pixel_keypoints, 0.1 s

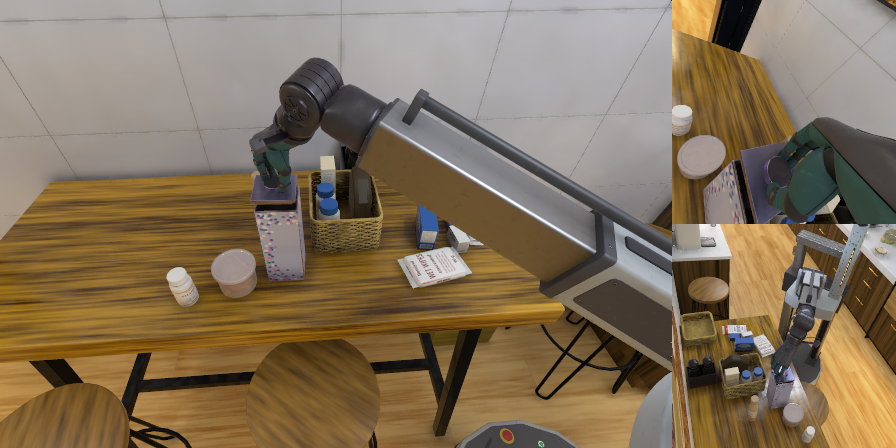R -116 -81 653, 1 72 69, -66 -52 54, 31, tips 16 26 121, 21 73 123, 4 70 122, -12 67 120, -28 69 108. Camera 1626, 0 -72 -69

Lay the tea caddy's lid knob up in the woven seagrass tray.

R427335483443432491432420479t502519494i500488498m500494498r500500500l500500500
